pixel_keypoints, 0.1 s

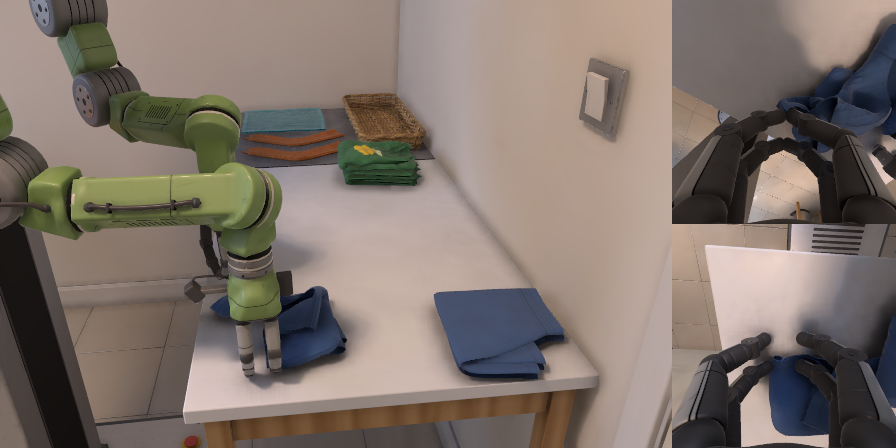R -109 191 820, 2 89 45, -19 -44 88, 27, tips 19 -21 146, 18 22 146, -18 21 146, -18 -21 146. L -183 77 968, 1 89 45, 60 36 -72, 0, tips 19 8 144, 18 -6 142, -18 -5 142, -18 5 142. Base. Camera 1336, -1 -89 -45

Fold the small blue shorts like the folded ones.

R417592504425709508423683499t500504499i500494499m500495499r500505499 L386471500t500477486i500531480m500530480r500470480 B500500500
